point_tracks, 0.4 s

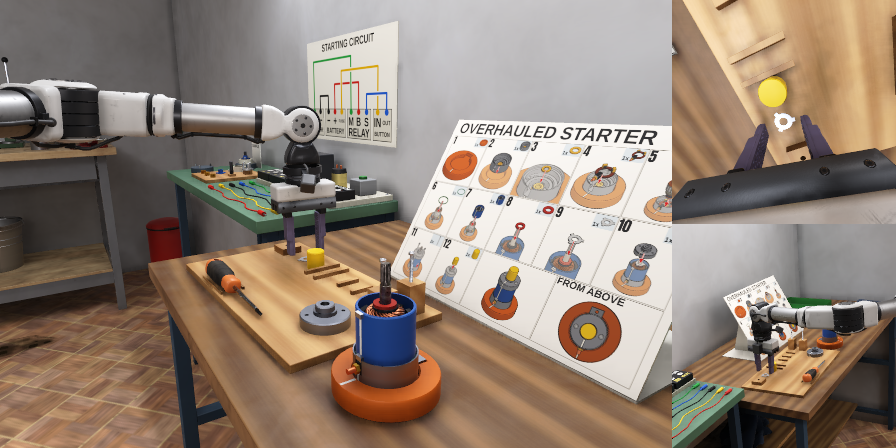R -57 42 873, 3 97 25, -92 12 -38, 46. Camera 298, -2 -97 -25
0: (301.7, 181.9, 0.843)
1: (320.9, 242.7, 0.885)
2: (287.8, 247.7, 0.860)

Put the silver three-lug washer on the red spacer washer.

0: (302.7, 188.0, 0.845)
1: (321.7, 248.2, 0.888)
2: (288.8, 253.5, 0.863)
